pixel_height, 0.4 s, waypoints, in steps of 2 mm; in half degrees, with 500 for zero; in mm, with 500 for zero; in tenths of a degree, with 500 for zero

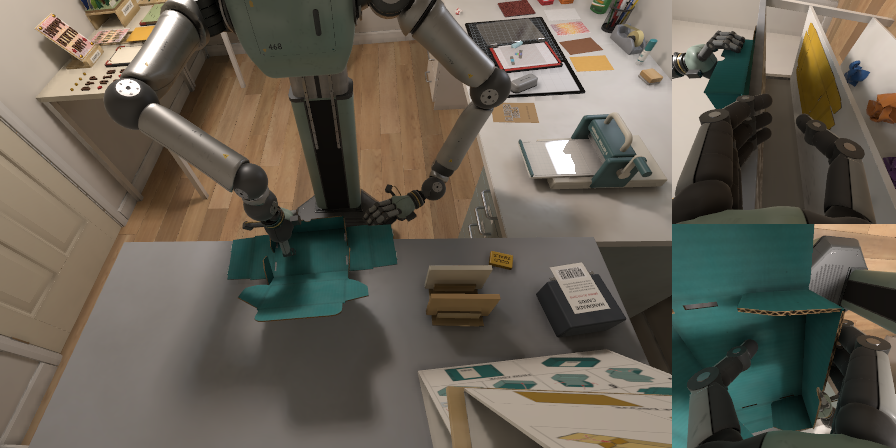R -219 818 521, 8 97 21, -6 -20 98, 65, tips 0 -40 144, 23 45 147, 0 43 147, -23 43 146. L 18 906 610, -88 13 -46, 10 99 8, 27, tips 0 23 145, 23 -22 146, 0 -22 147, -23 -22 147. Base. Camera 1666, -9 82 56, 99 11 0

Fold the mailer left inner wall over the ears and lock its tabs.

R291238420503500500514t500489502i500502500m500503500r500503500 L371234380500500500501t500500500i500500501m500500500r500500500 B500500500
